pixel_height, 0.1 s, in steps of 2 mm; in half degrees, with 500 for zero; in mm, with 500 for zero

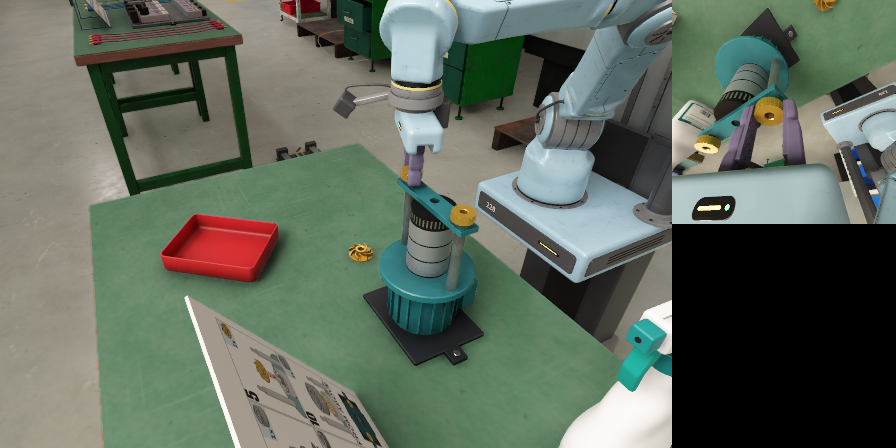R 98 305 565, 1 100 0, -4 0 100, 28. Camera 1364, -1 58 81, 100 2 0

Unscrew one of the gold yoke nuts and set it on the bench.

R406165529500455500473
